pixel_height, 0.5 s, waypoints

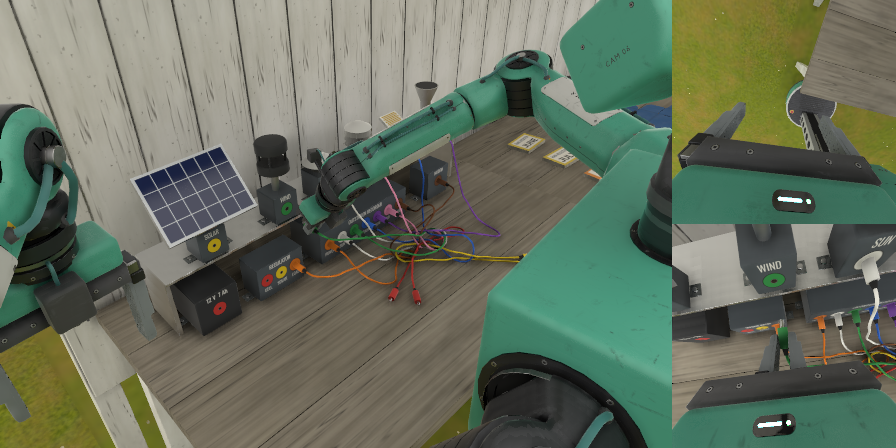R -80 638 915, -36 83 43, 75 -1 66, 13. L -245 362 316, -1 100 0, 68 0 73, 110. Base. Camera 814, -3 57 82, 100 5 0

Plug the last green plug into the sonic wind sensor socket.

R303221180499498501487 L085361453500500500500 B500500500
